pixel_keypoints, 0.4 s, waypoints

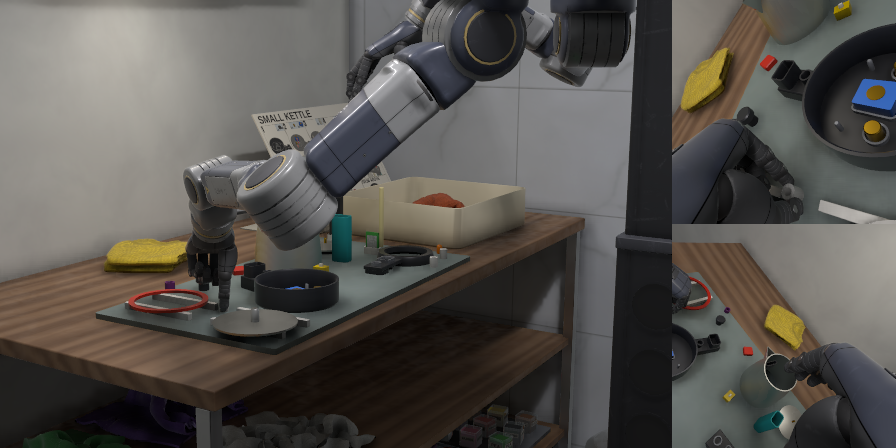R 88 -219 1727, 1 98 20, -98 -3 19, 96, tips 15 -12 123, 21 106 124, 4 106 125, -13 107 122, -28 104 102. L -180 120 1577, 1 98 20, 16 20 -97, 3, tips 15 -33 125, 16 -59 127, 6 -43 74, -10 -40 66, -21 -39 60. Base. Camera 456, -1 -98 -20

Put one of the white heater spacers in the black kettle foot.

R549209500t500500500 L385495499388606500387601497t501486494i502514494m500500496r500500496l501499496 B500500500
